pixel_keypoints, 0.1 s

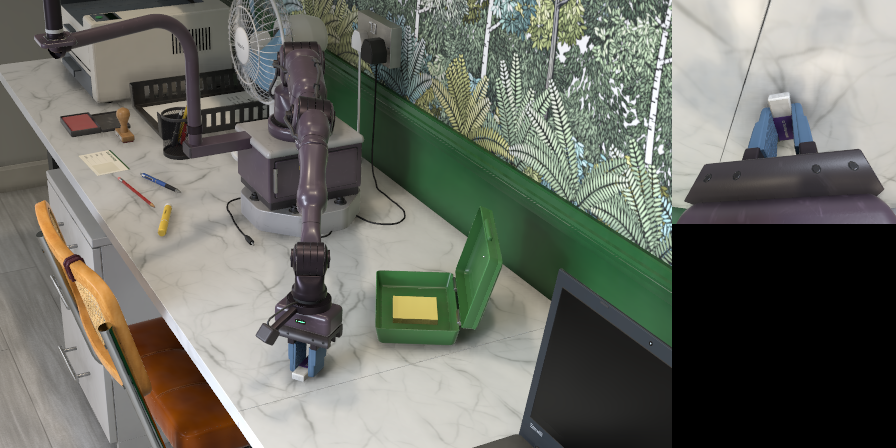R -45 219 1768, -4 92 40, -90 -21 39, 21. Camera 996, 1 -90 -44

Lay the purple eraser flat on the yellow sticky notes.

R472598498480703499461695497
